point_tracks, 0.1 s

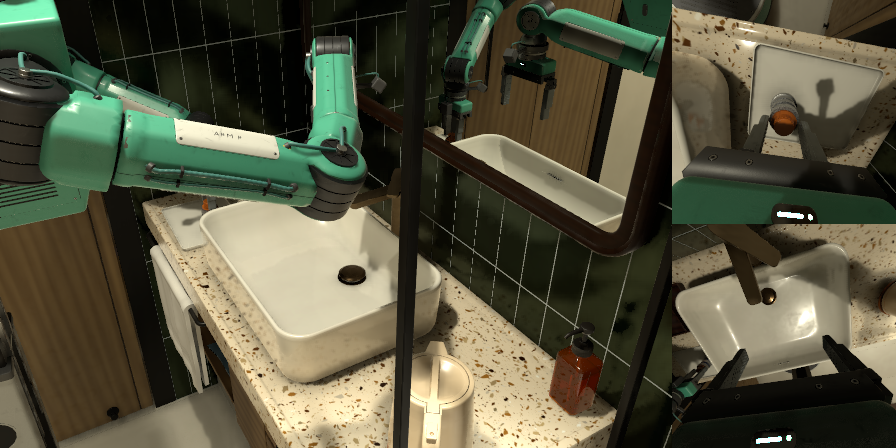R 0 -137 1304, 2 85 52, 41 47 -78, 110. L -341 -63 1713, 3 85 53, -46 -46 76, 44. Base. Camera 1746, -3 -85 -52
0: (333.4, 99.7, 1.241)
1: (322.4, 143.9, 1.355)
2: (348.4, 168.5, 1.253)
10: (201.7, 159.1, 1.649)
11: (204.2, 194.3, 1.737)
12: (211.7, 204.7, 1.689)
base: (0.000, 0.000, 0.000)

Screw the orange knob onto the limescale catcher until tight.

0: (333.3, 99.9, 1.242)
1: (322.4, 144.0, 1.355)
2: (348.4, 168.7, 1.253)
10: (201.3, 158.5, 1.649)
11: (203.7, 193.7, 1.737)
12: (211.9, 203.9, 1.689)
